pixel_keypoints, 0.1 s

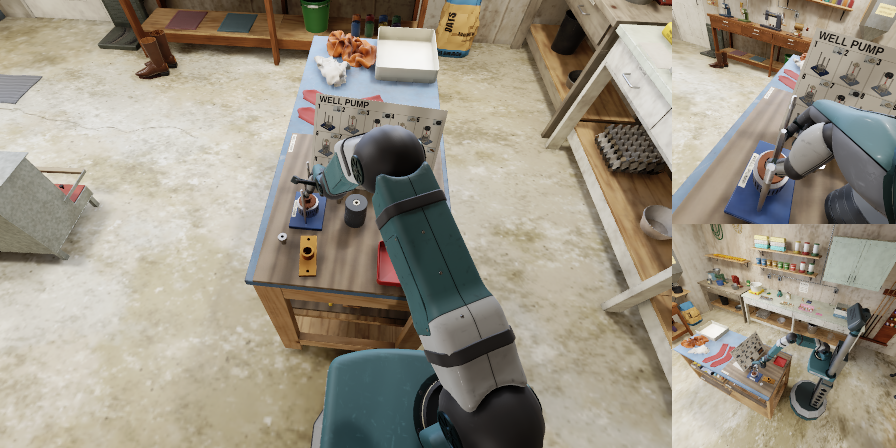R -90 -110 1027, -47 41 78, 20 -81 55, 19, tips 15 23 124, 15 71 126, 6 44 74. Base. Head 6 56. Camera 925, 0 -56 -83

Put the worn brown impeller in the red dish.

R488425524470459525472449519t500500501i500500500m500500499 B500500500 E500500
